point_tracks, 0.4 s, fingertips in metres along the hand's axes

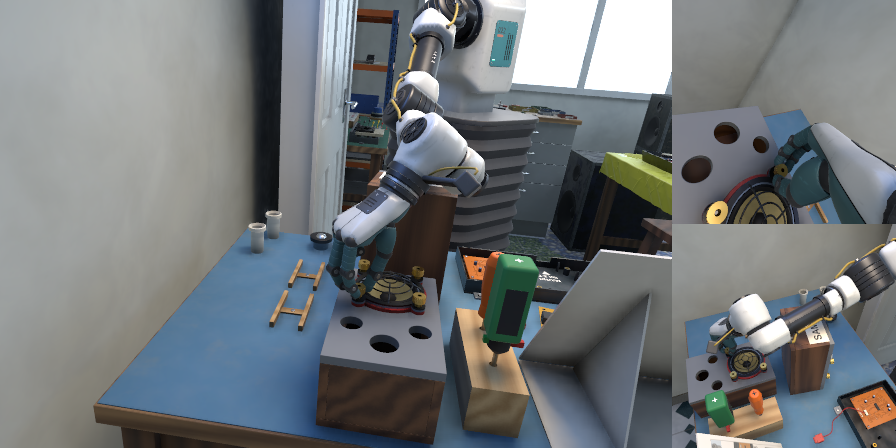R 36 88 654, -7 93 36, -88 11 -45, 9, tips 14 36 123, 23 61 125, 5 60 124, -10 41 58, -21 40 52. Base. Camera 456, 7 -93 -36
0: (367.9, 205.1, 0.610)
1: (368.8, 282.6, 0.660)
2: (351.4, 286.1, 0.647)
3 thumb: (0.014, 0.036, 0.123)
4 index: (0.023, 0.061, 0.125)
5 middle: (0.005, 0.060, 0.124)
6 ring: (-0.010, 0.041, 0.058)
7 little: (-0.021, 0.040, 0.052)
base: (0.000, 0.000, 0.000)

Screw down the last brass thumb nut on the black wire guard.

0: (368.0, 204.7, 0.610)
1: (366.2, 282.7, 0.658)
2: (354.0, 285.0, 0.649)
3 thumb: (0.016, 0.045, 0.121)
4 index: (0.023, 0.057, 0.124)
5 middle: (0.005, 0.057, 0.123)
6 ring: (-0.010, 0.042, 0.056)
7 little: (-0.022, 0.042, 0.051)
